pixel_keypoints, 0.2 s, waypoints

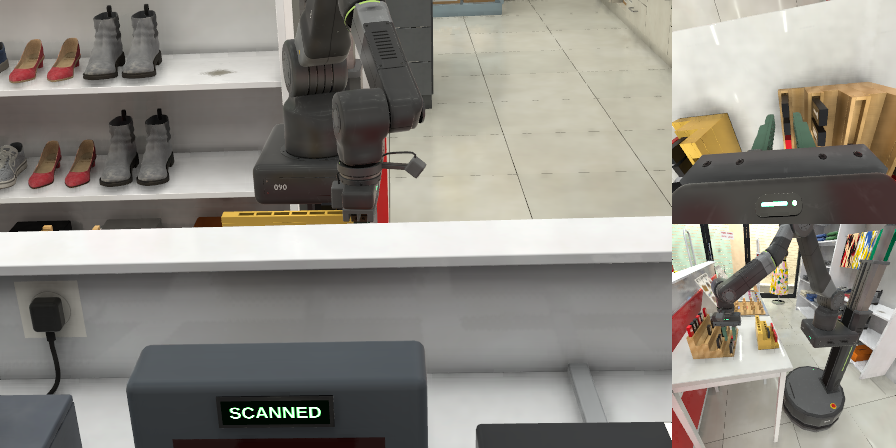R 43 41 1545, 4 91 40, -11 40 -91, 26. Base. Camera 751, -5 -92 -40

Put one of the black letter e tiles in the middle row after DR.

R524450504528544503526563503 B500500500
